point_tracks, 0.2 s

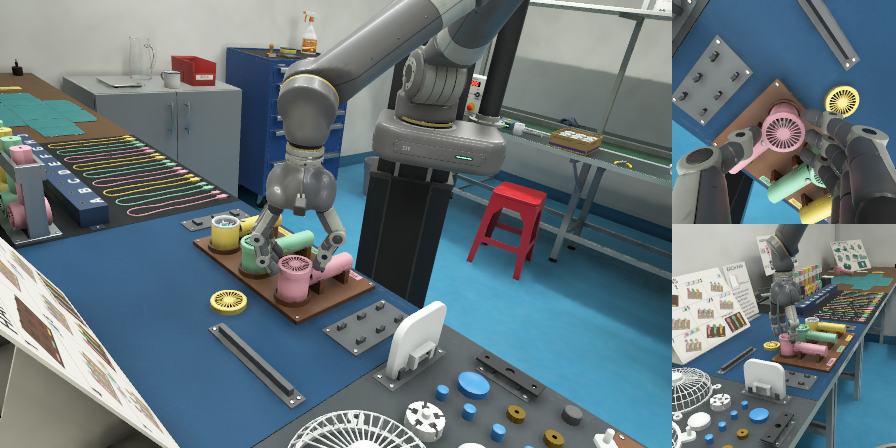R -70 58 838, -11 89 44, -99 -11 -3, 58, tips 0 -42 176, 30 34 178, 0 39 178, -30 35 178. Base. Camera 502, 12 -90 -42
0: (300.3, 192.6, 0.785)
1: (317.0, 258.5, 0.839)
2: (272.4, 253.7, 0.836)
3: (0.000, -0.042, 0.176)
4: (0.030, 0.034, 0.178)
5: (0.000, 0.039, 0.178)
6: (-0.030, 0.035, 0.178)
base: (0.000, 0.000, 0.000)

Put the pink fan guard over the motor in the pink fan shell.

0: (300.1, 194.9, 0.787)
1: (312.3, 260.1, 0.840)
2: (276.6, 256.2, 0.838)
3: (0.000, -0.039, 0.176)
5: (0.000, 0.035, 0.178)
6: (-0.030, 0.034, 0.178)
